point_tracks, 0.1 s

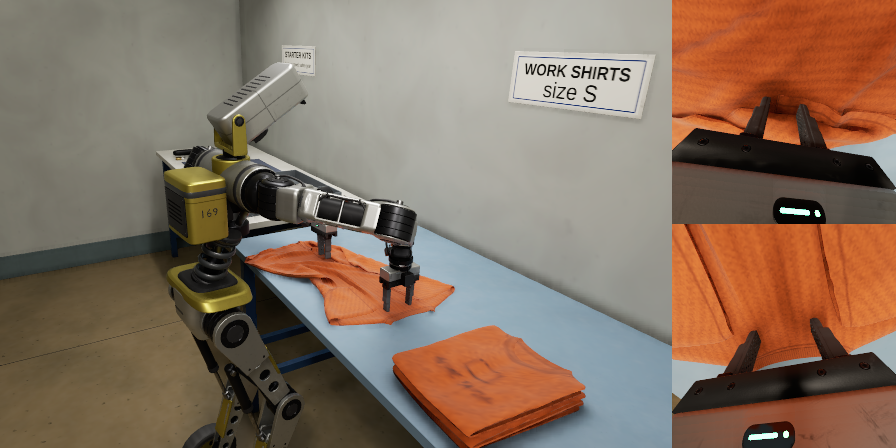R 182 234 1442, -2 94 34, 86 -16 48, 70. L -41 104 1751, 2 96 28, -50 -23 83, 37. Base. Camera 724, 2 -94 -34
0: (399.3, 265.5, 1.401)
1: (384.3, 306.3, 1.420)
2: (408.7, 299.0, 1.464)
10: (322.7, 219.9, 1.717)
11: (319.7, 249.9, 1.775)
12: (327.5, 254.4, 1.727)
base: (0.000, 0.000, 0.000)

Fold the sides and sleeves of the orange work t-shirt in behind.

0: (399.2, 266.5, 1.402)
1: (384.2, 307.3, 1.421)
2: (408.7, 300.0, 1.464)
10: (323.0, 221.2, 1.719)
11: (319.9, 251.1, 1.777)
12: (327.7, 255.7, 1.729)
